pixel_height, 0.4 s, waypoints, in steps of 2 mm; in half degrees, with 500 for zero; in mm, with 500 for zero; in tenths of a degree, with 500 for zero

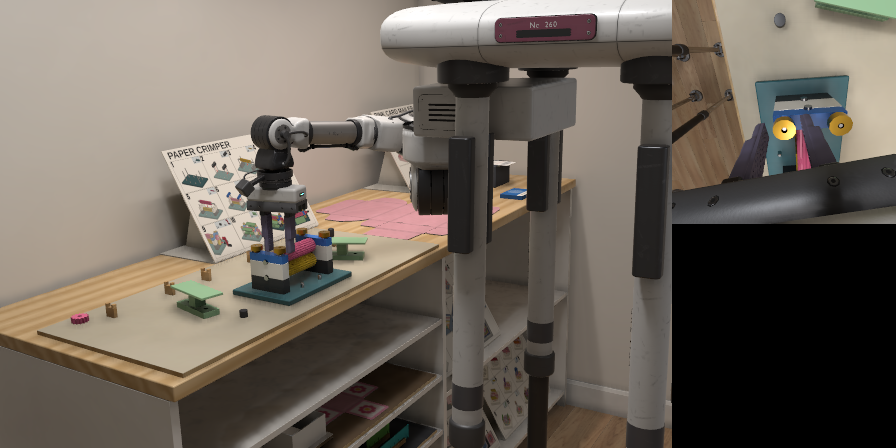R -129 400 1496, 0 100 0, -90 0 44, 37. Base. Camera 1381, -1 23 97, 100 4 0

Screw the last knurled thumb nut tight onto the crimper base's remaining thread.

R279244490499393499500 B500500500
